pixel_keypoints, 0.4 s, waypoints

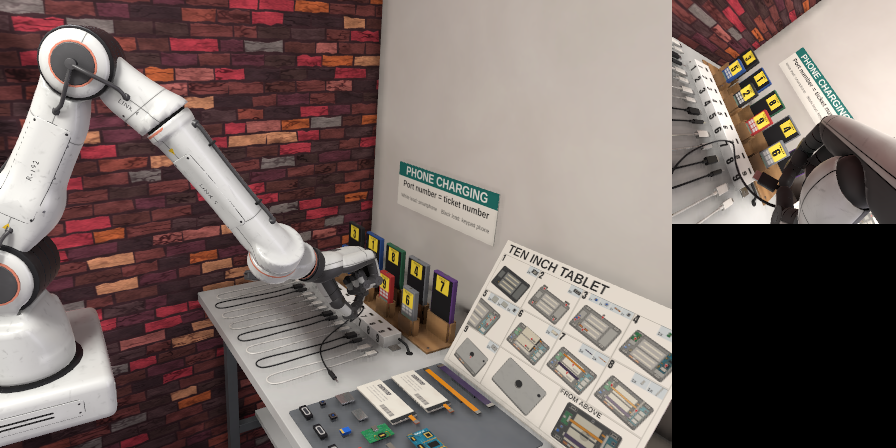R 53 177 1121, 45 79 41, 44 -60 67, 0, tips 23 57 155, 26 75 157, 9 64 89, -14 61 80, -31 60 72. Base. Camera 662, 3 -95 -32

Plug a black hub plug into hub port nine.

R490562527526618523526609525t504520489i504483489m500500500r499500499l501499500
